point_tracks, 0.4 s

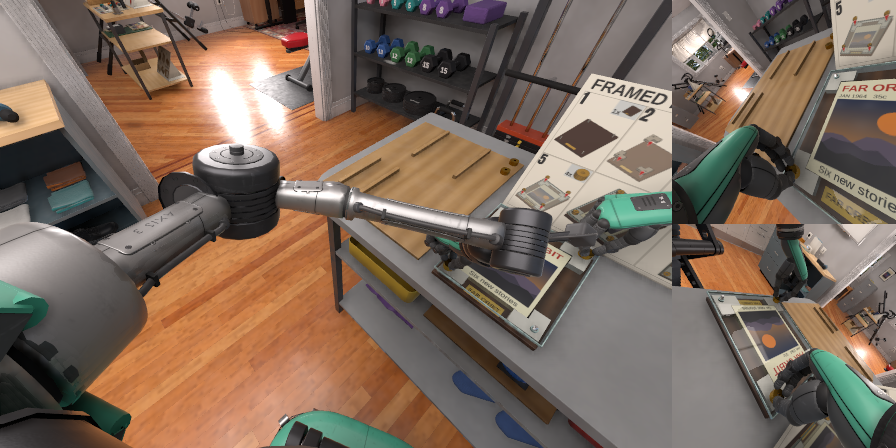R 493 48 527, 4 65 76, -94 -23 24, 6, tips 15 36 124, 24 58 125, 6 55 123, -10 40 66, -21 39 60. L 220 68 522, 4 65 75, 9 75 -66, 5, tips 15 -37 124, 24 -57 125, 6 -57 124, -10 -40 66, -22 -39 60. Base. Head 19 42. Camera 1297, -4 -66 -75
0: (642.3, 204.2, 0.435)
1: (599.1, 249.6, 0.523)
2: (583.5, 246.2, 0.530)
3: (0.015, 0.036, 0.124)
4: (0.024, 0.058, 0.125)
5: (0.006, 0.055, 0.123)
6: (-0.010, 0.040, 0.066)
7: (-0.021, 0.039, 0.060)
10: (471.1, 216.4, 0.431)
11: (452.7, 264.3, 0.513)
12: (447.9, 253.3, 0.530)
13: (0.015, -0.037, 0.124)
14: (0.024, -0.057, 0.125)
15: (0.006, -0.057, 0.124)
16: (-0.010, -0.040, 0.066)
17: (-0.022, -0.039, 0.060)
base: (0.000, 0.000, 0.000)
head: (0.340, 0.739)

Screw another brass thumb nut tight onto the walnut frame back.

0: (637.1, 208.8, 0.445)
1: (597.0, 255.5, 0.528)
2: (580.7, 247.9, 0.542)
3: (0.016, 0.037, 0.125)
5: (0.007, 0.060, 0.127)
10: (468.4, 221.8, 0.442)
11: (447.6, 268.7, 0.523)
12: (448.4, 257.5, 0.540)
13: (0.015, -0.036, 0.124)
15: (0.007, -0.058, 0.126)
16: (-0.010, -0.041, 0.066)
17: (-0.021, -0.040, 0.060)
head: (0.340, 0.737)
